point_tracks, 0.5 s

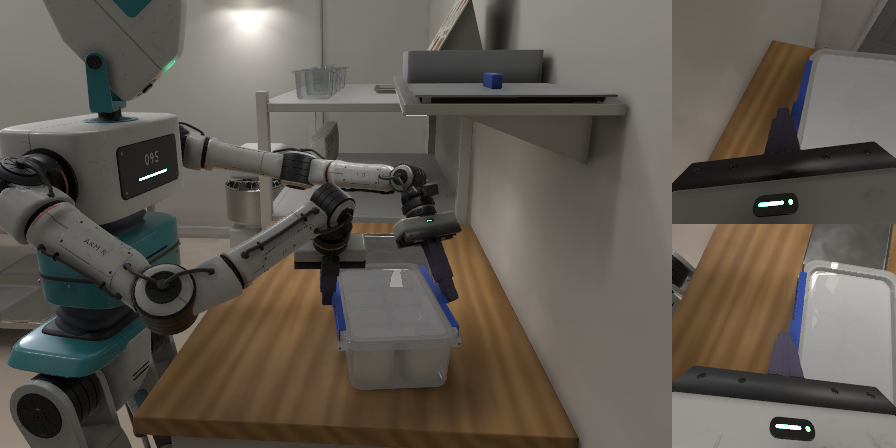R -17 147 1107, -4 69 73, 100 -1 6, 0. L 225 140 1087, 28 91 -32, -91 15 -38, 0. Base. Camera 559, -1 -96 -29
0: (328.4, 257.8, 1.020)
1: (321.4, 296.2, 1.107)
2: (331.3, 296.1, 1.108)
10: (428.9, 238.2, 1.125)
11: (444.8, 295.0, 1.083)
12: (453.3, 293.0, 1.090)
base: (0.000, 0.000, 0.000)

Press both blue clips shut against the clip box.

0: (323.7, 257.7, 1.018)
1: (318.4, 296.2, 1.105)
2: (328.3, 295.9, 1.106)
10: (434.3, 239.6, 1.128)
11: (448.6, 296.8, 1.086)
12: (457.1, 295.0, 1.093)
